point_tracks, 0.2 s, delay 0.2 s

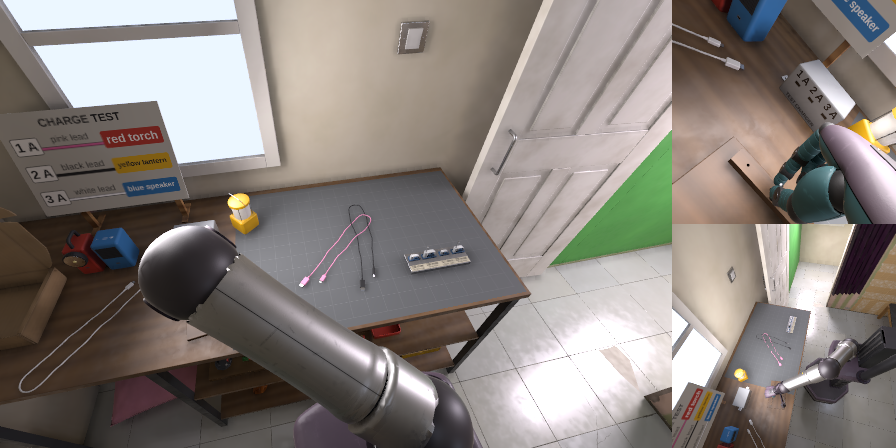R -354 187 862, 0 68 74, -56 -61 56, 0, tips 15 39 124, 16 54 125, 6 44 72, -10 41 64, -21 40 58. Base. Camera 809, 0 -68 -74
0: (196.1, 264.5, 0.774)
1: (211.4, 291.4, 0.856)
2: (209.1, 286.2, 0.868)
3: (0.015, 0.039, 0.124)
4: (0.016, 0.054, 0.125)
5: (0.006, 0.044, 0.072)
6: (-0.010, 0.041, 0.064)
7: (-0.021, 0.040, 0.058)
base: (0.000, 0.000, 0.000)

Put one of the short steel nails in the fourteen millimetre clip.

0: (191.9, 256.5, 0.749)
1: (208.0, 285.0, 0.832)
2: (205.8, 279.8, 0.843)
3: (0.015, 0.041, 0.124)
4: (0.017, 0.052, 0.125)
6: (-0.010, 0.040, 0.065)
7: (-0.022, 0.040, 0.059)
